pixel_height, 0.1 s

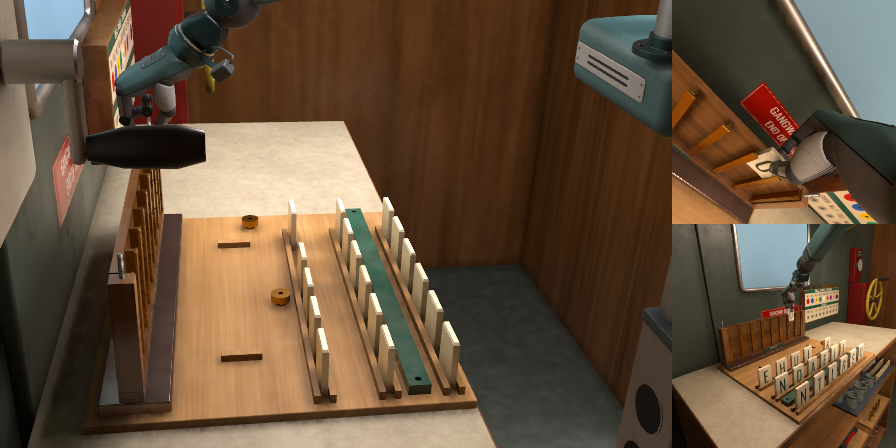R -258 400 1100, -9 98 18, -99 -7 -10, 0, tips 15 36 124, 16 57 126, 6 45 63. Base. Camera 597, 1 43 90, 100 -3 0

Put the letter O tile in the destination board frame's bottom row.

R146137197500500500505t500495500i500505500m500500500 B500500500
